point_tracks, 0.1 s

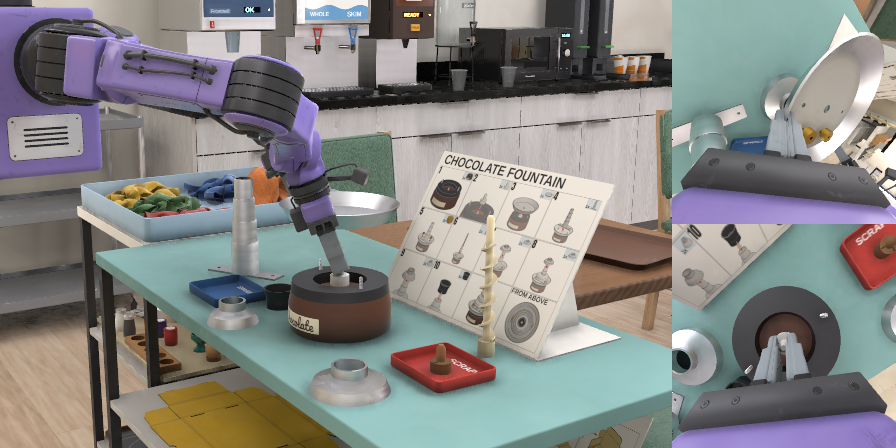R 5 67 1571, 34 91 24, 7 23 -97, 12. L -69 -48 1888, 37 91 -19, 58 -39 -72, 3. Base. Camera 537, 0 -97 -23
0: (312.9, 197.6, 1.542)
1: (337.1, 260.1, 1.586)
2: (338.5, 265.2, 1.555)
10: (279.6, 146.7, 1.911)
11: (304.0, 197.1, 1.880)
12: (297.8, 201.7, 1.896)
base: (0.000, 0.000, 0.000)

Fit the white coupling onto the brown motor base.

0: (312.7, 201.8, 1.544)
1: (337.0, 264.6, 1.585)
2: (338.1, 268.9, 1.559)
10: (278.7, 146.2, 1.912)
11: (303.2, 196.3, 1.880)
12: (297.9, 200.5, 1.894)
